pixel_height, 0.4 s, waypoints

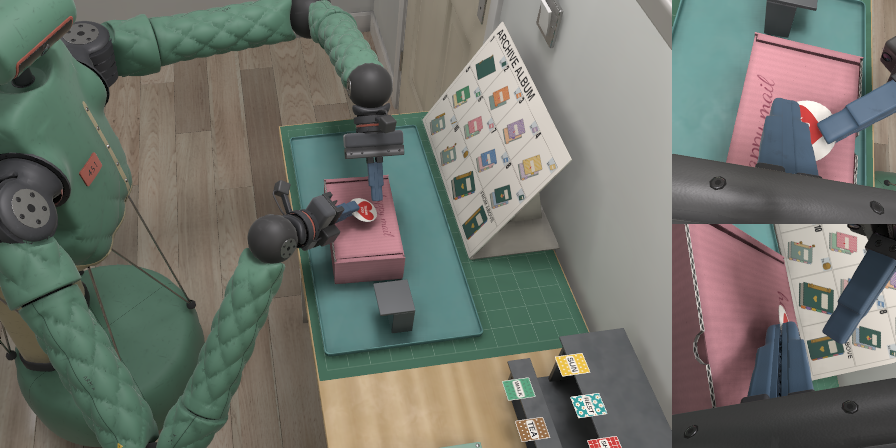R 33 1109 968, 68 34 64, 42 -91 4, 0. L 82 1080 979, 7 71 -70, -100 1 -10, 0. Base. Camera 1217, 0 77 64, 100 0 0

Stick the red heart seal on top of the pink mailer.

R350213091500500500499 L373205104500499500500 B500500500
